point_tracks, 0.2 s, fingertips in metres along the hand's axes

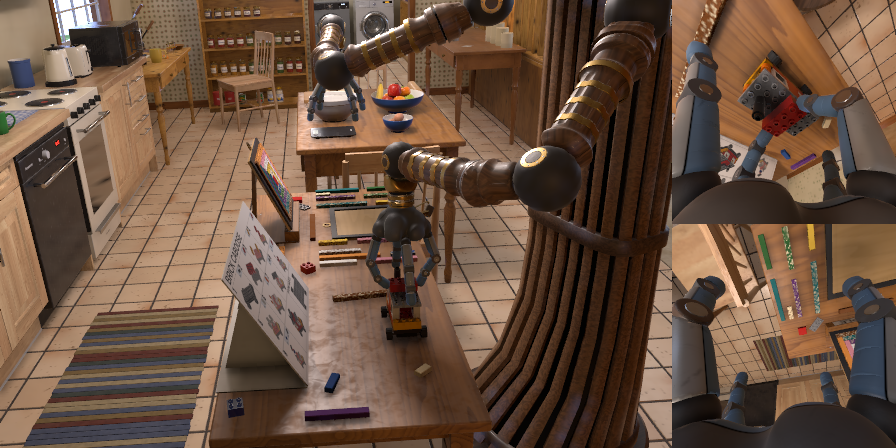R 4 -396 2263, 4 92 39, -83 25 -50, 195, tips 0 -110 179, 109 0 179, 0 109 179, -109 0 179. L 156 131 1495, 5 97 26, 100 -6 3, 57, tips 0 38 178, 124 0 174, 0 -39 177, -116 0 177. Base. Camera 1598, -4 -92 -39
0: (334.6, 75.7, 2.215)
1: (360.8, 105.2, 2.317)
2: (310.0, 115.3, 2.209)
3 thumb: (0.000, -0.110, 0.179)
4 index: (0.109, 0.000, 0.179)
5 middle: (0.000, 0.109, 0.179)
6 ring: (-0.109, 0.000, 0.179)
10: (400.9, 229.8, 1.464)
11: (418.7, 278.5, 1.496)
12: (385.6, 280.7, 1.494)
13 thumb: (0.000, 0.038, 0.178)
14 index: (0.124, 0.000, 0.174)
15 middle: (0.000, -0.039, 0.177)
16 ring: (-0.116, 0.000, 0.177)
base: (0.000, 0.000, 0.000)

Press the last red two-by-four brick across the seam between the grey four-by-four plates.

10: (401.3, 230.4, 1.465)
11: (415.9, 279.3, 1.497)
12: (389.2, 281.0, 1.495)
13 thumb: (0.000, 0.018, 0.169)
14 index: (0.130, 0.000, 0.171)
15 middle: (0.000, -0.010, 0.163)
